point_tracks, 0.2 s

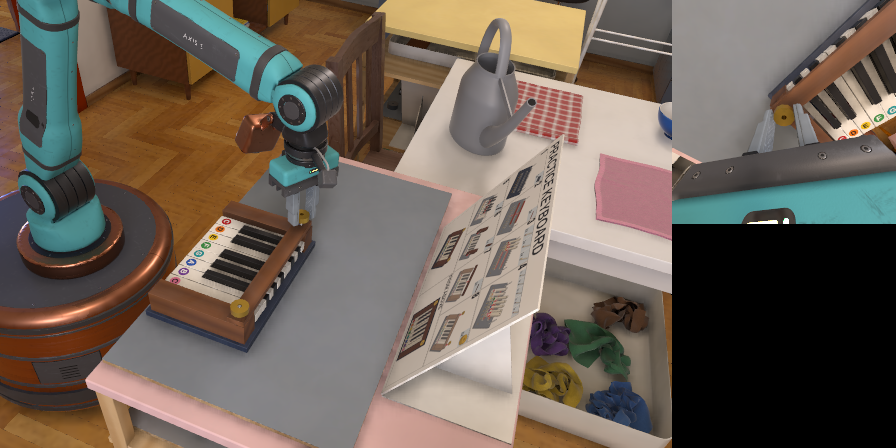R -59 -18 1003, -8 76 64, -77 36 -52, 27. Camera 731, 8 -76 -64
0: (304.2, 155.5, 0.925)
1: (311.7, 208.2, 1.015)
2: (290.2, 217.6, 0.990)

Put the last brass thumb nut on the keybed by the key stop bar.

0: (303.8, 158.7, 0.929)
1: (305.3, 213.6, 1.011)
2: (296.1, 217.6, 1.001)
